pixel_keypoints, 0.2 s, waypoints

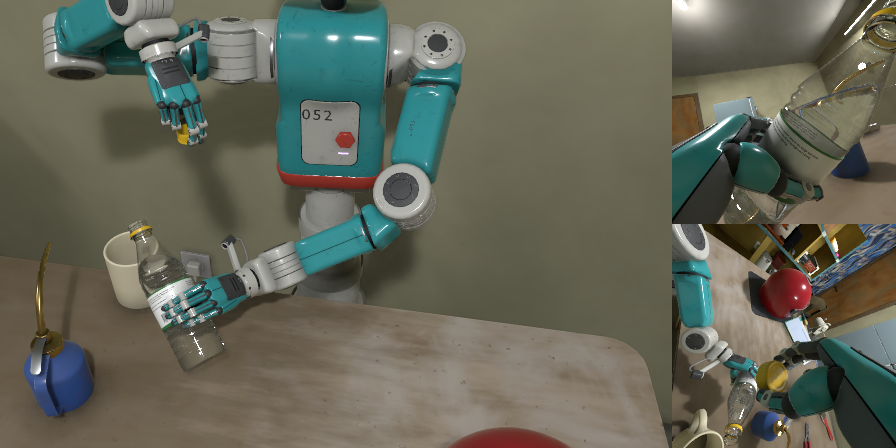R -182 -115 798, -2 77 64, 54 55 -64, 27, tips 11 11 82, 16 48 83, 4 47 83, -6 28 40, -14 26 36. L -213 114 867, -87 50 3, 11 12 99, 54, tips 10 5 82, 14 -60 84, 3 -59 83, -9 -59 81, -19 -60 72. Camera 739, 3 -77 -64

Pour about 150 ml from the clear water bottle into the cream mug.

R340225499348352494359370506t500507499i499497500m500497499r500500500l500500500 L413555510351634499333627518t498469500i500511500m500512499r501506500l501503501
